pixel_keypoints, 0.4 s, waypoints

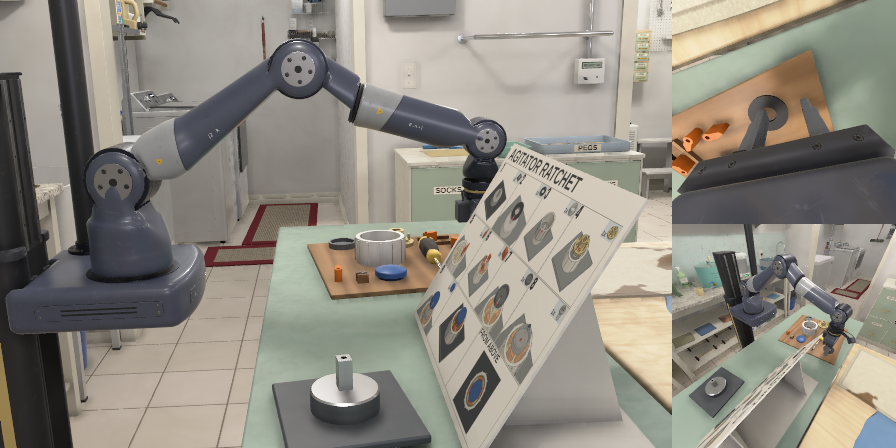R 263 67 1231, 3 97 25, 4 24 -97, 48. Base. Camera 1269, -3 -97 -23

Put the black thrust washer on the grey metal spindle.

R640438515632525524645545503 B500500500
